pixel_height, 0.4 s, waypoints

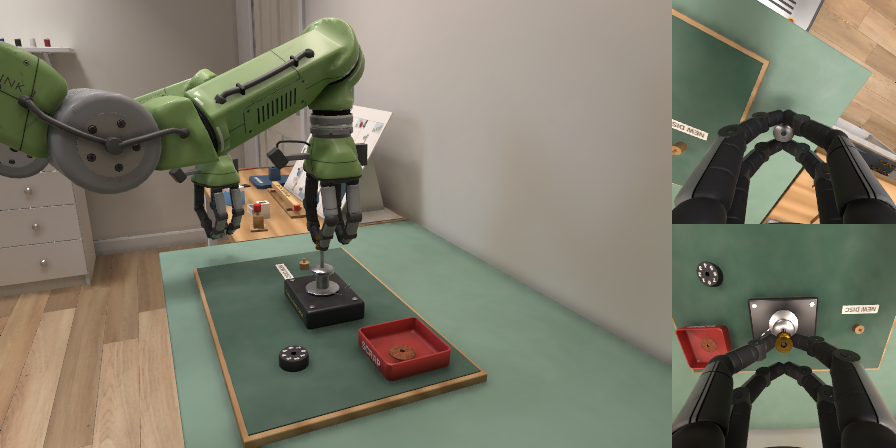R -5 241 664, 0 100 0, -37 0 93, 13, tips 18 -14 146, 18 15 146, -18 5 146, -18 -6 146. L -226 305 879, 0 100 0, -74 0 68, 0, tips 19 4 146, 18 -7 146, -18 -7 146, -18 4 146. Base. Camera 369, 0 32 95, 100 0 0

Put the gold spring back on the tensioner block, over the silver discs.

R331237126500501501487t500505498i500492497m500493496r500508497 L219229064499500500500t500491495i500514493m500513494r500486493 B500500500
